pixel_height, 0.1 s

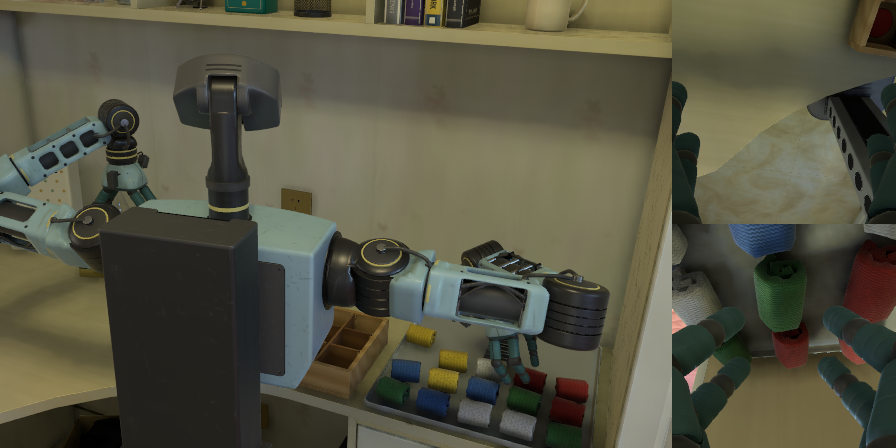R 371 716 1083, 36 91 -22, 52 0 86, 46, tips 19 -31 131, 19 31 131, -19 31 131, -19 -31 131. L -416 519 1284, 0 100 0, 97 0 -26, 112, tips 19 66 131, 19 -66 131, -19 -66 131, -19 66 131. Base. Camera 808, 1 37 93, 100 -3 0

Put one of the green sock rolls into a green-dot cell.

R527378076500501500501t500501500i500501500m500500500r500500500 L127223289 B500500500
